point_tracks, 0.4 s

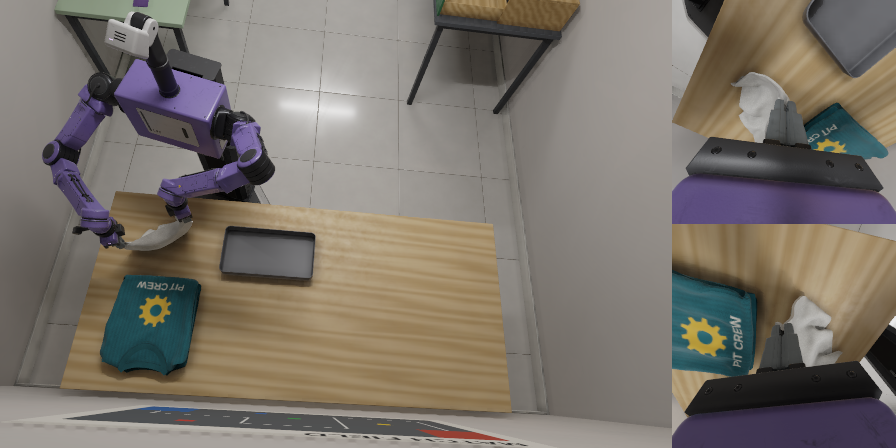R -797 71 1503, -9 43 90, -32 -87 38, 4. L -564 -22 1539, -10 42 90, 47 82 -34, 4. Base. Camera 2479, 10 -37 -92
0: (105.3, 228.7, 1.395)
1: (119.1, 245.3, 1.498)
2: (118.4, 239.4, 1.508)
10: (177.6, 202.3, 1.431)
11: (186.7, 219.8, 1.535)
12: (184.5, 214.7, 1.543)
base: (0.000, 0.000, 0.000)

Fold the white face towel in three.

0: (93.2, 211.9, 1.329)
1: (107.0, 233.3, 1.425)
2: (107.7, 228.4, 1.435)
10: (174.4, 201.7, 1.365)
11: (182.8, 223.1, 1.462)
12: (182.5, 218.5, 1.472)
